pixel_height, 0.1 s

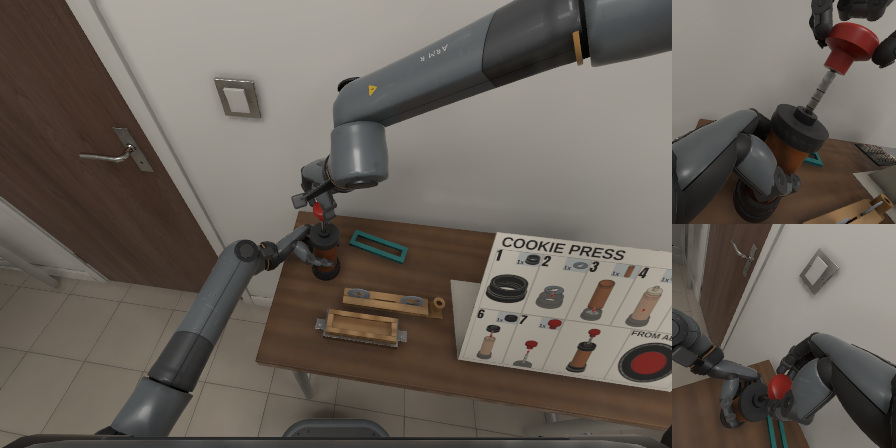R -31 454 391, 1 100 0, -45 0 89, 36, tips 16 15 123, 25 67 125, 6 69 125, -13 40 66. L -12 618 390, 89 44 -14, -18 4 -98, 36, tips 17 -16 123, 25 -66 124, 6 -72 124, -14 -43 56. Base. Head 0 53. Camera 698, 0 79 61, 100 0 0

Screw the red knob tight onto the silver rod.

R320206242500515500495t501506499i500497500m500499499r500500500 L330250080500500499485t501465490i500513497m499519492r500500500 B500500500
